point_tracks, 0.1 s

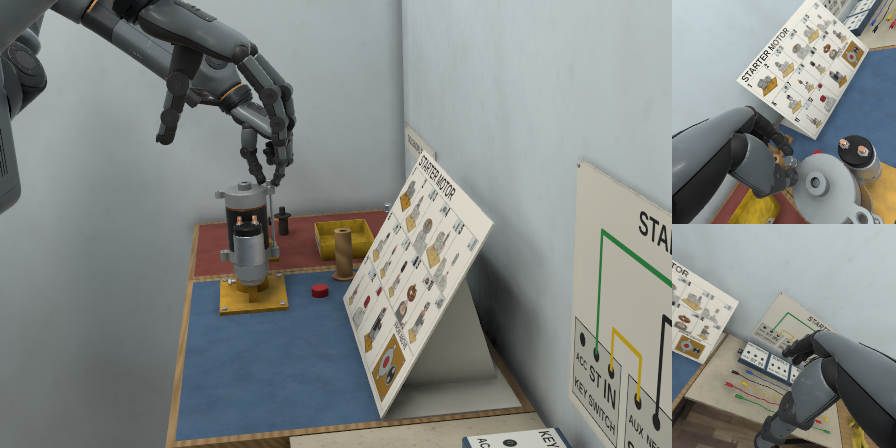R -112 -94 883, 5 95 31, 100 -2 -7, 96, tips 17 -13 122, 29 106 123, 6 107 125, -18 107 121. L -119 -85 1579, 6 95 30, -93 -5 36, 6, tips 17 -30 123, 25 -62 125, 6 -43 75, -13 -40 67. Base. Camera 1461, -5 -95 -31
0: (212.6, 5.8, 0.846)
1: (166.1, 131.1, 0.887)
2: (280.9, 127.3, 0.879)
3: (0.017, -0.013, 0.122)
4: (0.029, 0.106, 0.123)
5: (0.006, 0.107, 0.125)
6: (-0.018, 0.107, 0.121)
10: (262.5, 109.0, 1.543)
11: (262.0, 175.4, 1.583)
12: (275.1, 175.8, 1.574)
13: (0.017, -0.030, 0.123)
14: (0.025, -0.062, 0.125)
15: (0.006, -0.043, 0.075)
16: (-0.013, -0.040, 0.067)
base: (0.000, 0.000, 0.000)

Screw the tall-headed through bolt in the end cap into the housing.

0: (213.1, 6.0, 0.846)
1: (166.6, 131.2, 0.887)
2: (281.3, 127.4, 0.879)
10: (263.5, 109.7, 1.543)
11: (263.4, 175.9, 1.584)
12: (274.9, 176.4, 1.575)
13: (0.017, -0.033, 0.123)
14: (0.025, -0.061, 0.125)
15: (0.006, -0.044, 0.074)
